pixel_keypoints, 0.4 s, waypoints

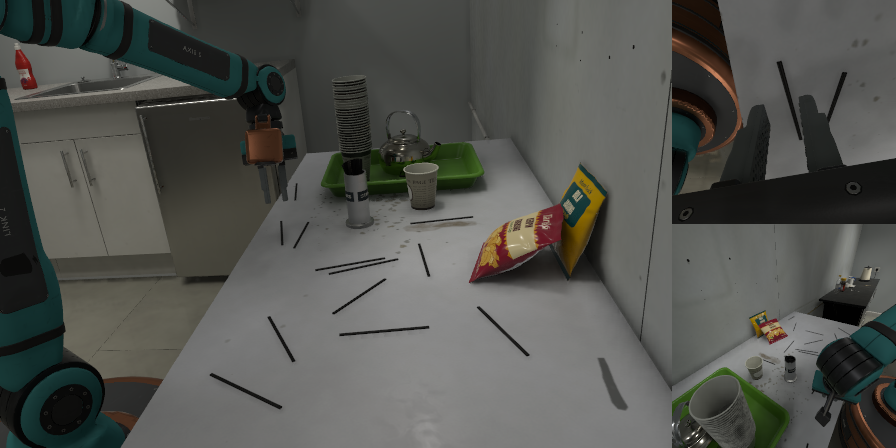R -124 -56 1144, 14 99 6, 99 -14 6, 24. Camera 431, -11 -92 -38

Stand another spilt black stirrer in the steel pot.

R436406543432487508453483508
